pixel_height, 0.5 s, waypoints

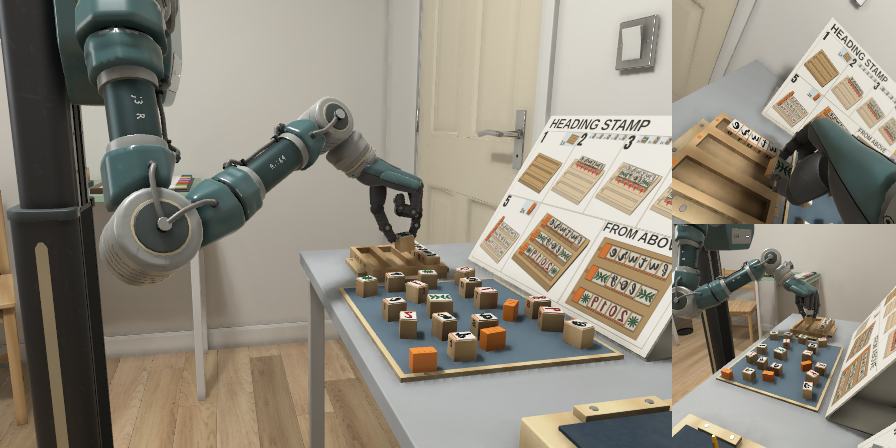R 112 189 857, 17 98 5, 96 -17 20, 11, tips 15 28 124, 15 63 125, 7 45 63, -10 42 56, -22 41 51. Base. Camera 263, 0 20 98, 100 0 0

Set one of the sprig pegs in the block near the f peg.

R402240060501501500489t503522493i504478492m500500500r500500500l500500500 B500500500
